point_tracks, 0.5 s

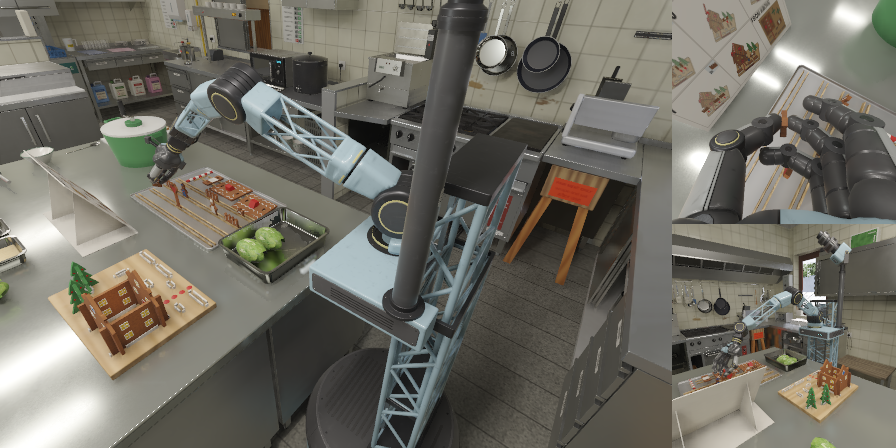R -724 -188 1369, -65 54 54, 19 -57 80, 3, tips 0 -14 177, 30 33 178, 0 13 179, -30 -19 145. Base. Camera 794, 3 -82 -57
0: (166.9, 157.3, 1.304)
1: (153.7, 177.7, 1.359)
2: (157.3, 175.0, 1.378)
3: (0.000, -0.014, 0.177)
4: (0.030, 0.033, 0.178)
5: (0.000, 0.013, 0.179)
6: (-0.030, -0.019, 0.145)
base: (0.000, 0.000, 0.000)

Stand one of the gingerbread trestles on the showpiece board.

0: (156.1, 172.0, 1.232)
1: (140.5, 196.2, 1.268)
2: (142.3, 193.5, 1.284)
3: (0.000, -0.009, 0.175)
5: (0.000, 0.005, 0.176)
6: (-0.030, -0.019, 0.146)
